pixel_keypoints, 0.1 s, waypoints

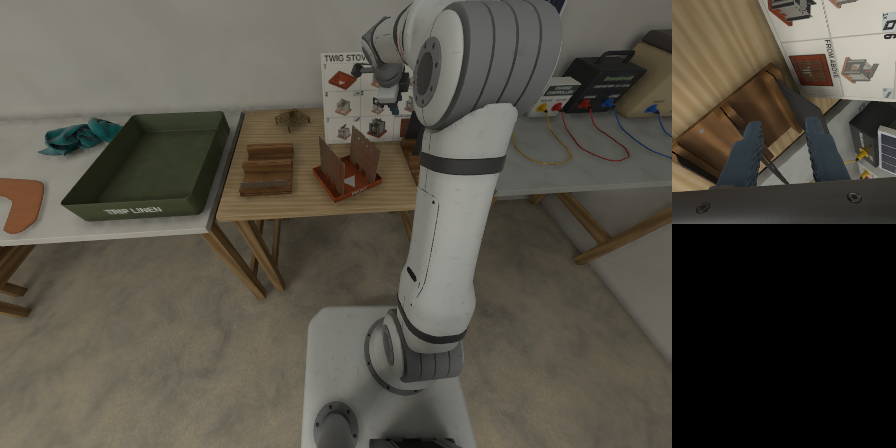R 187 -368 697, 40 11 91, 22 -98 2, 34. Base. Camera 564, 0 -58 -81

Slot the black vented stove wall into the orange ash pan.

R555277517563331507565307512 B500500500
